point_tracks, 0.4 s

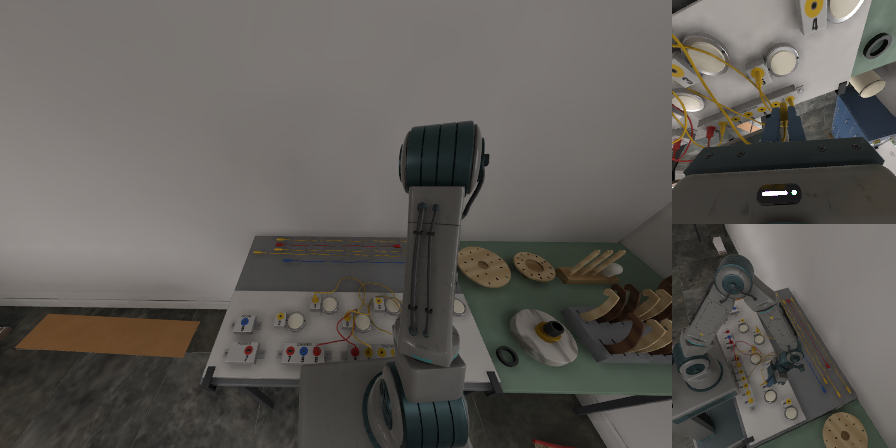R 289 244 671, 4 97 23, 96 3 -28, 11. Base. Camera 785, 0 -72 -69
0: (434.2, 267.3, 0.643)
1: (426.0, 303.7, 0.675)
2: (437.0, 305.1, 0.666)
base: (0.000, 0.000, 0.000)

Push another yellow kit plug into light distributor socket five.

0: (425.0, 283.0, 0.659)
1: (420.1, 322.1, 0.669)
2: (427.0, 322.4, 0.668)
